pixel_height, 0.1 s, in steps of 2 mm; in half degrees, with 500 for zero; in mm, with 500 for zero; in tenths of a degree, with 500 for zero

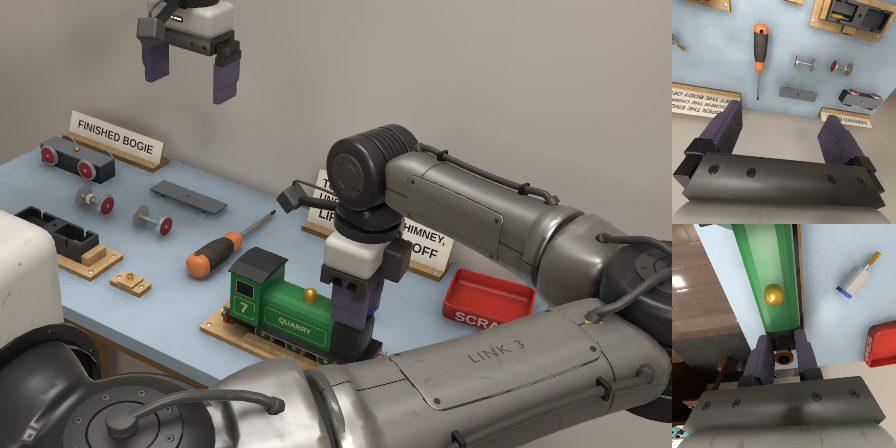R 75 548 705, 0 100 0, 44 0 90, 28. L -145 411 963, 0 100 0, -88 0 47, 94. Base. Camera 1499, 5 53 84, 100 -10 0

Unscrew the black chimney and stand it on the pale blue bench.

R355304475500499500472 L189079544 B500500500
